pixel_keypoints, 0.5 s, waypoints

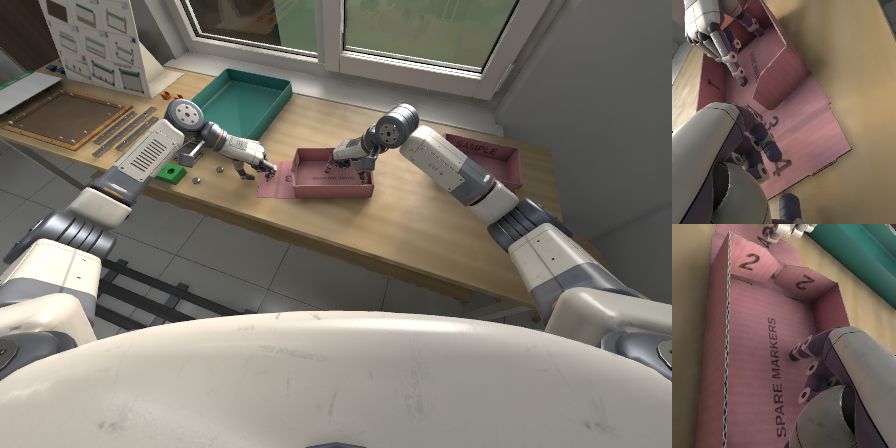R 28 -136 662, 0 49 87, -89 -40 23, 74, tips 15 -13 122, 15 107 123, 6 44 74, -10 40 66, -22 39 60. L -217 -131 666, 10 49 86, -99 7 8, 17, tips 17 -24 107, 17 -70 107, 6 -43 74, -10 -41 66, -22 -39 60. Base. Head 0 60. Camera 516, 0 -50 -87

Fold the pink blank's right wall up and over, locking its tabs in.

R510386522520441521496427514t503506501i500501500m500500500r500500500l500500500 L415388520425435518440434517t500500500i500501500m500500500r500500499l500500500 B500500500 E498500
